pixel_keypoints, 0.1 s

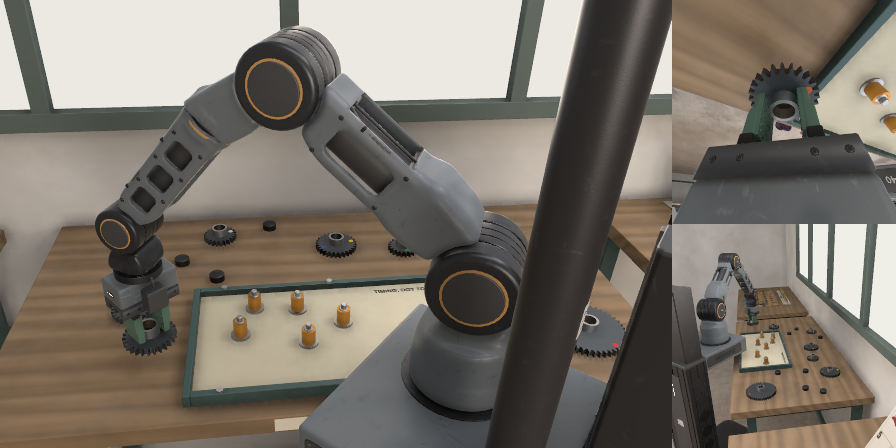R -295 159 940, -2 86 51, 69 -35 63, 32. Base. Camera 710, 2 -86 -51

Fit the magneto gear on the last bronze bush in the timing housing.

R334534516337633526347624505 B500500500
